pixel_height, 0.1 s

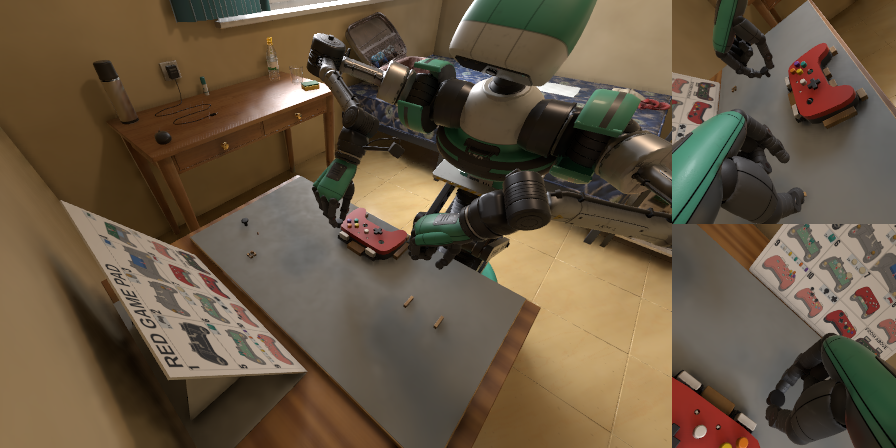R -3 463 532, 0 100 0, -61 0 -79, 6, tips 16 32 124, 16 61 125, 7 45 63, -10 42 56, -22 42 51. L 175 447 394, 0 100 0, 83 0 -56, 17, tips 15 -25 124, 16 -70 125, 6 -44 74, -10 -41 66, -21 -40 60. Base. Camera 564, -1 67 74, 100 2 0

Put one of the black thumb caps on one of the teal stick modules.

R359223098500517500494t501510497i502490497m500500500r500500500l500500500 L428257117500500500501t500500500i500500500m500500500l500500500 B500500500
